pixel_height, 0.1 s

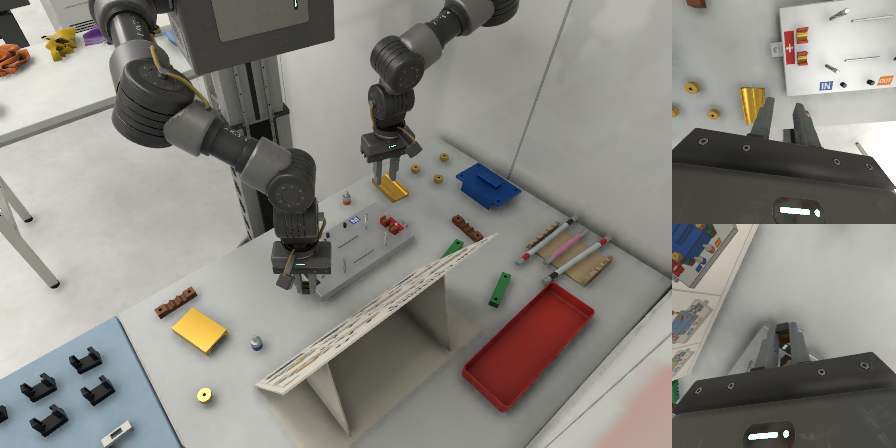R -80 743 515, 0 100 0, -100 0 3, 16. L 100 675 778, 0 100 0, -94 0 -33, 28. Base. Camera 797, -2 73 68, 100 2 0

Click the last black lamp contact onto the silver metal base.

R312277059500467500484 L384176123 B500500500
